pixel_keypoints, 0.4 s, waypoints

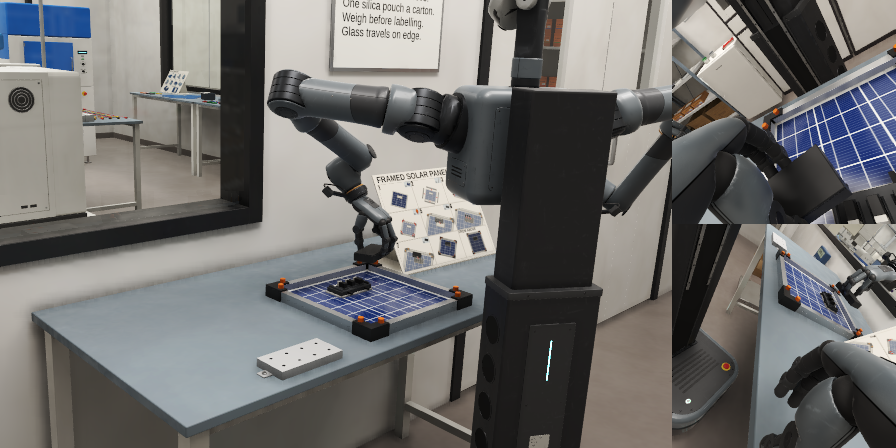R 619 99 1956, -4 97 24, -95 4 -32, 39, tips 17 19 124, 26 75 125, 6 74 125, -13 40 66. L 96 65 1855, -3 97 24, -89 -14 44, 48, tips 16 -13 124, 26 -77 125, 6 -78 125, -13 -42 57. Base. Camera 620, 4 -97 -24

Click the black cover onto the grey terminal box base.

R727489500732551501712553499t500500500i500500500r500500500 L517493484508556485522563481t504467493i499517497m500516495r500501500 B500500500
